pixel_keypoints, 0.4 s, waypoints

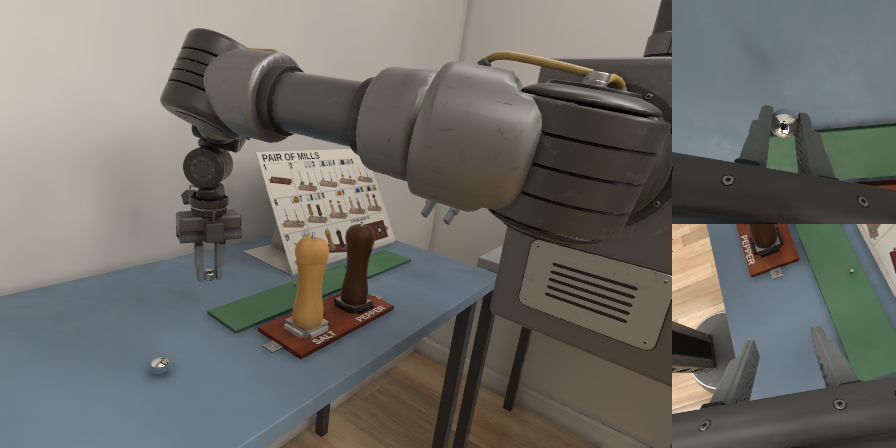R 236 -21 962, -55 81 -21, -66 -27 71, 52. L -245 95 795, -9 96 28, 87 -7 49, 23. Camera 392, 9 -96 -28

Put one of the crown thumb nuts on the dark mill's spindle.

R624425500 L421410465423504463416508469
